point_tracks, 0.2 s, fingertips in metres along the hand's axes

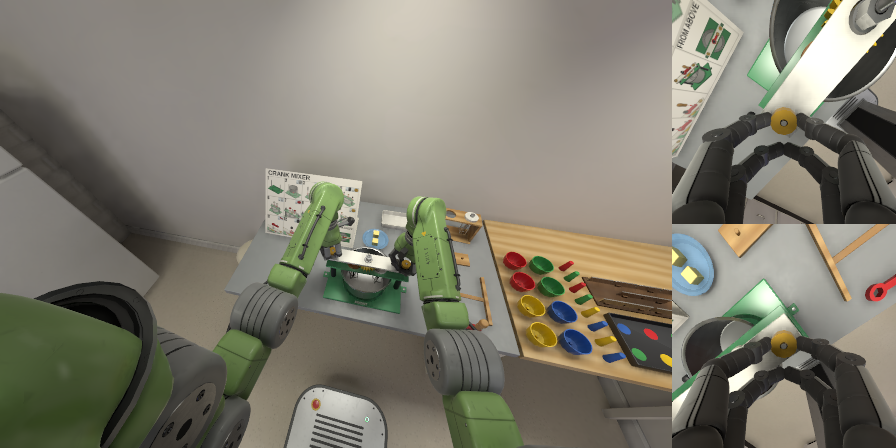R 221 140 737, 0 66 75, 66 57 -50, 22, tips 18 -19 146, 18 20 146, -18 6 142, -18 -6 142. L -25 97 775, 0 66 75, 39 69 -61, 22, tips 18 18 147, 18 -19 146, -18 -5 142, -18 6 142. Base. Camera 834, 0 -66 -75
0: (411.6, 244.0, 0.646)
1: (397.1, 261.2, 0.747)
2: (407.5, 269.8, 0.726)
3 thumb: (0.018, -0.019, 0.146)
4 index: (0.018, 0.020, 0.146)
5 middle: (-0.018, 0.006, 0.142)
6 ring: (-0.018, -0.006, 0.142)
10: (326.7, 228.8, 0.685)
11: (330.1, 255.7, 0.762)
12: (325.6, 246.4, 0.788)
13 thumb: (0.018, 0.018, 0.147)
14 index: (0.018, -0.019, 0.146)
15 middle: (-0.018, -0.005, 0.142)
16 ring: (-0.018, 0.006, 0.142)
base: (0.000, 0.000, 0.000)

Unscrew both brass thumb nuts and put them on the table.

0: (414.6, 245.4, 0.643)
1: (400.6, 265.3, 0.737)
2: (409.1, 268.1, 0.730)
3 thumb: (0.018, -0.001, 0.140)
4 index: (0.018, -0.004, 0.136)
5 middle: (-0.018, -0.003, 0.138)
6 ring: (-0.018, 0.003, 0.138)
10: (328.1, 230.0, 0.681)
11: (332.0, 254.2, 0.766)
12: (326.1, 250.0, 0.777)
13 thumb: (0.018, -0.001, 0.139)
14 index: (0.017, 0.005, 0.136)
15 middle: (-0.018, 0.007, 0.137)
16 ring: (-0.018, -0.006, 0.136)
